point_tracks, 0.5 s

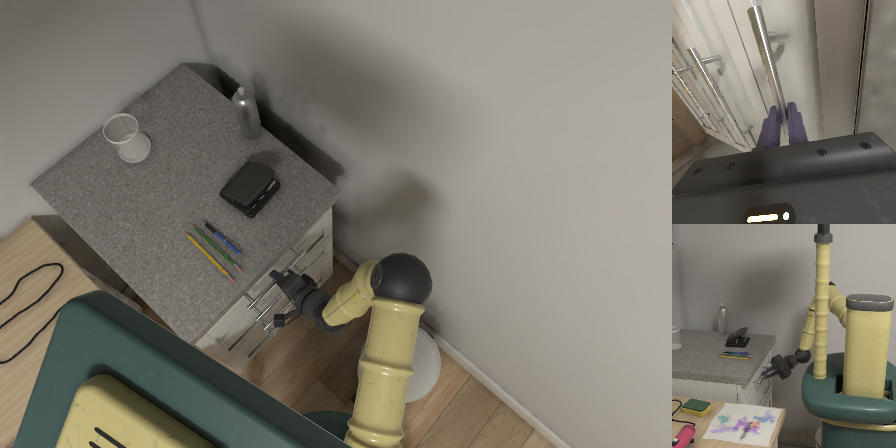R -149 134 1283, -63 -31 72, -40 -66 -64, 12. Camera 1274, 0 -38 -93
0: (303.4, 296.1, 1.197)
1: (278.6, 280.0, 1.293)
2: (272.6, 272.6, 1.273)

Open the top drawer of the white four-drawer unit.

0: (310.2, 302.4, 1.191)
1: (283.7, 284.4, 1.283)
2: (280.0, 279.8, 1.270)
